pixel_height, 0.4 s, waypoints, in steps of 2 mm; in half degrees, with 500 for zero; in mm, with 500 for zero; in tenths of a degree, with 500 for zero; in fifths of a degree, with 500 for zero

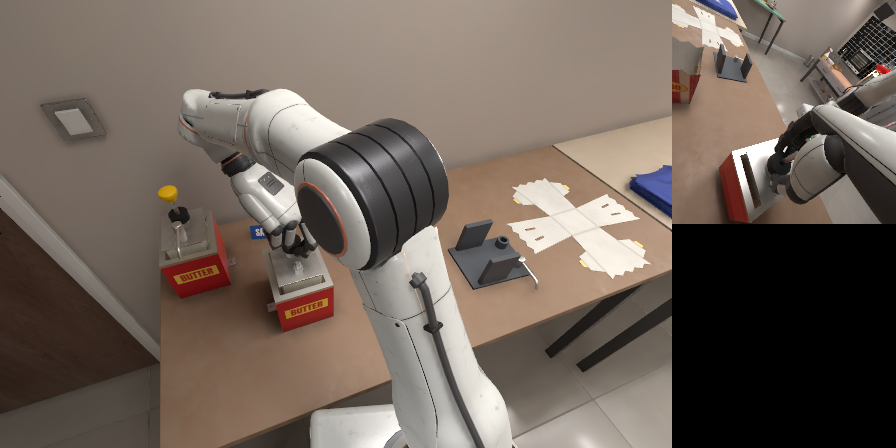R -95 548 459, -1 100 -3, 86 -1 -50, 36, tips 19 34 176, 34 91 178, 9 91 178, -15 61 79, -31 60 72. Base. Head -4 47. Camera 1565, 0 73 68, 100 0 0

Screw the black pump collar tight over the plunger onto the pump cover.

R289239508504441499508t500496500i500505500m500505500r500500500l501500500 B500500500
